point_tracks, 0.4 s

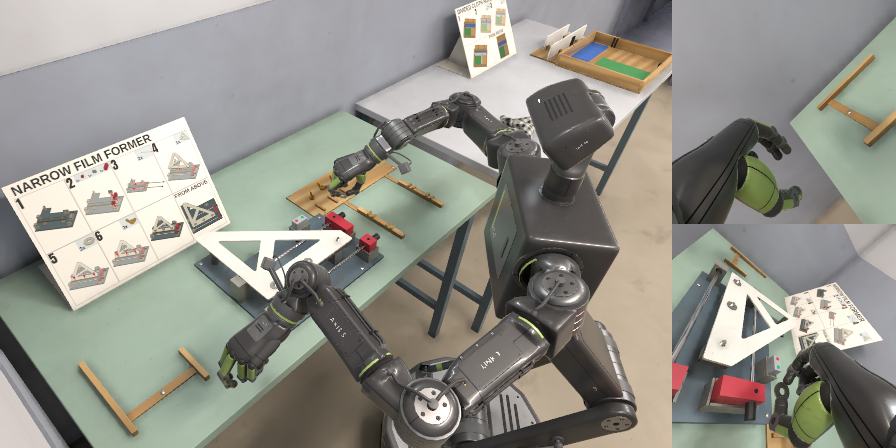R 15 -76 1358, -28 69 67, -88 9 -47, 8, tips 18 30 107, 18 62 108, 6 45 65, -10 42 57, -22 41 52. L -171 278 941, -16 83 54, 78 -23 58, 43, tips 15 -18 124, 24 -75 126, 6 -76 125, -10 -40 66, -21 -39 59. Base. Camera 980, 5 -74 -67
0: (354.0, 161.1, 1.278)
1: (344.9, 194.8, 1.365)
2: (335.8, 195.5, 1.352)
3: (0.018, 0.030, 0.107)
4: (0.018, 0.062, 0.108)
5: (0.006, 0.045, 0.065)
6: (-0.010, 0.042, 0.057)
7: (-0.022, 0.041, 0.052)
10: (248.4, 325.2, 0.877)
11: (258.8, 364.3, 0.960)
12: (229.3, 377.7, 0.923)
13: (0.015, -0.018, 0.124)
14: (0.024, -0.075, 0.126)
15: (0.006, -0.076, 0.125)
16: (-0.010, -0.040, 0.066)
17: (-0.021, -0.039, 0.059)
base: (0.000, 0.000, 0.000)

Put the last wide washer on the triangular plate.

0: (345.1, 184.1, 1.225)
1: (341.7, 219.4, 1.310)
2: (333.6, 221.2, 1.300)
3: (0.017, 0.032, 0.105)
4: (0.019, 0.058, 0.106)
6: (-0.010, 0.043, 0.057)
7: (-0.021, 0.041, 0.052)
10: (248.4, 325.4, 0.876)
11: (258.7, 364.5, 0.959)
12: (229.3, 377.9, 0.923)
13: (0.014, -0.018, 0.124)
